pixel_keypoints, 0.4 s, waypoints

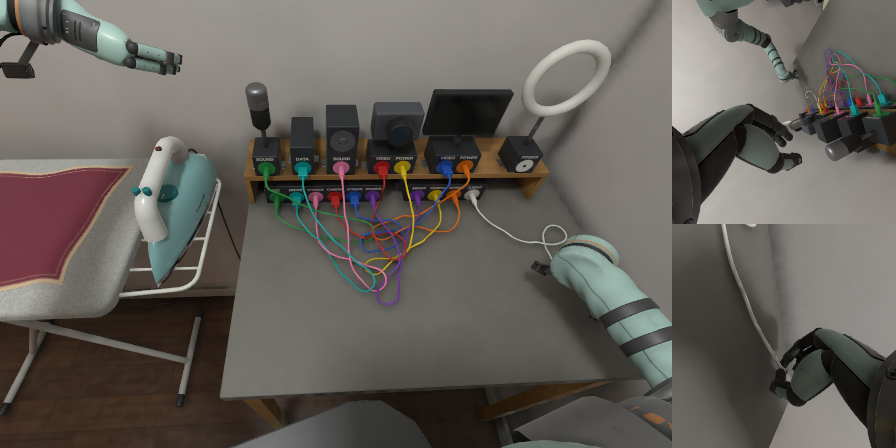R 521 179 621, 23 87 43, 91 -35 21, 0, tips 15 30 90, 16 45 92, 6 37 57. L -244 -233 457, 43 -23 87, -84 -44 31, 20, tips 13 -23 105, 18 -55 105, 4 -56 105. Base. Head -19 46. Camera 606, 3 -61 -79

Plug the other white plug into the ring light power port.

R782554476768634478776628478t500503499i500497499m500500500 L231220500319249501340262498t500500500i500500500 B500500500
